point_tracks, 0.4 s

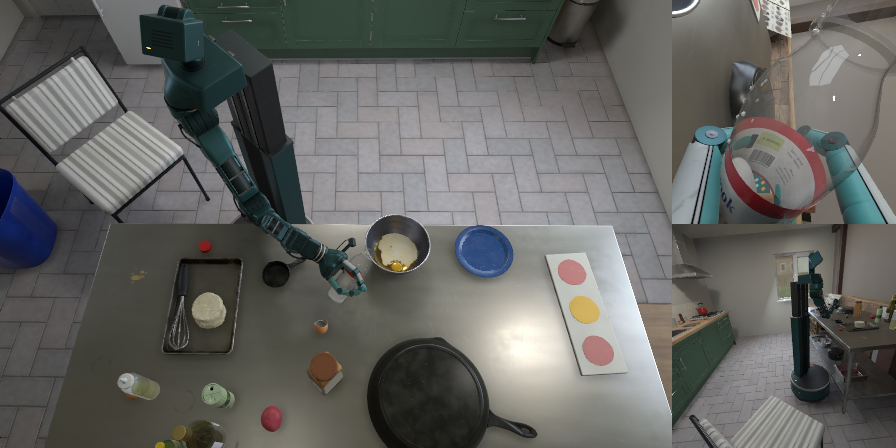R 72 195 1311, 71 65 -26, -39 5 -92, 8, tips 0 -25 148, 5 3 145, -5 3 146. Base. Camera 2306, -2 -48 -88
0: (330.6, 261.5, 1.342)
1: (360.8, 287.9, 1.323)
2: (357.7, 289.6, 1.298)
3: (0.000, -0.025, 0.148)
4: (0.005, 0.003, 0.145)
5: (-0.005, 0.003, 0.146)
base: (0.000, 0.000, 0.000)

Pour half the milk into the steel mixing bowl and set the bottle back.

0: (304.9, 270.5, 1.339)
1: (334.3, 297.6, 1.313)
2: (327.7, 300.8, 1.283)
3: (0.000, 0.000, 0.137)
4: (-0.021, -0.012, 0.123)
5: (0.021, -0.012, 0.123)
